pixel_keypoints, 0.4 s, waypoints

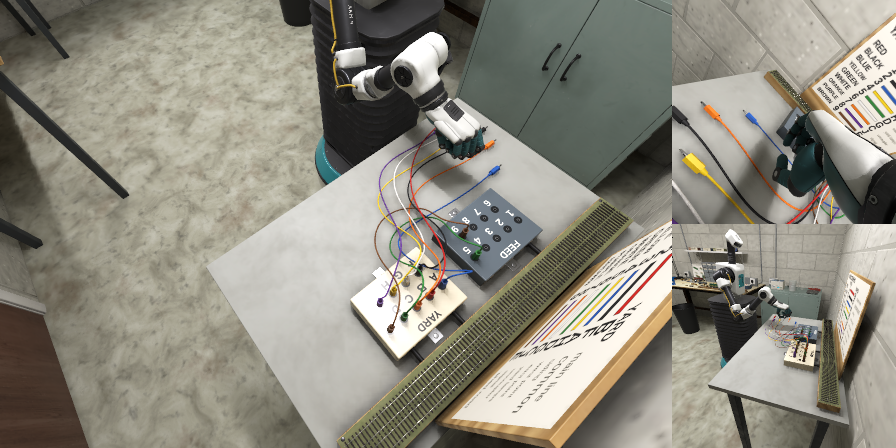R 277 -157 781, 18 62 76, 76 41 -51, 6, tips 18 32 106, 18 62 108, 6 44 74, -10 40 66, -22 39 60. Base. Camera 694, -5 -47 -88

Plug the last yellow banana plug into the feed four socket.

R612333561609367573620378573i500500500m500500500r500500499l500500499 B500500500
